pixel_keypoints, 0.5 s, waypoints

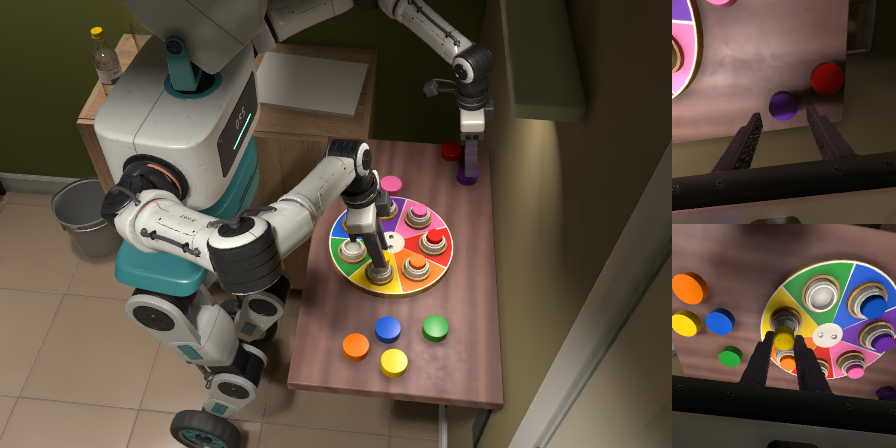R 85 57 1263, 25 64 73, 11 -76 63, 30. L 300 -145 1466, 13 64 76, 11 -77 63, 66. Base. Camera 1094, 0 -64 -77

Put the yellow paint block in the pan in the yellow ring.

R529488508541560510543534506 L632352510 B500500500
